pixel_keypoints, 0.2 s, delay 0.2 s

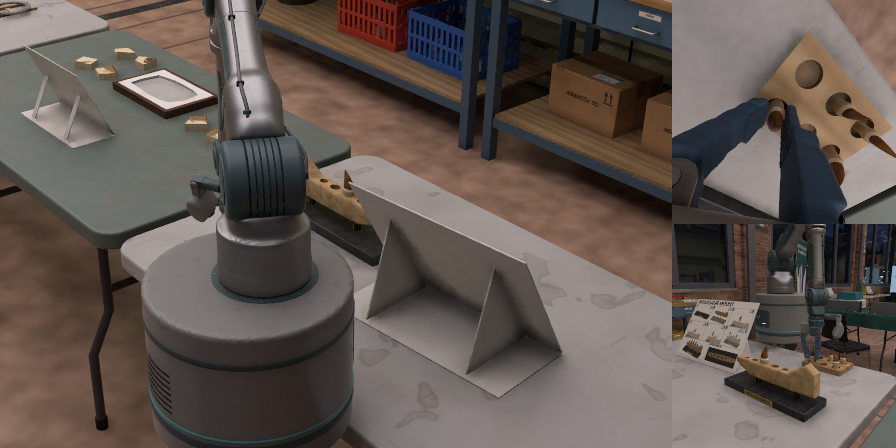R -200 85 2292, 0 87 49, -91 -21 37, 21. Base. Camera 1229, 0 -87 -49

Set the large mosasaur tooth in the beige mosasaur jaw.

R404460496410538498401535495 B500500500
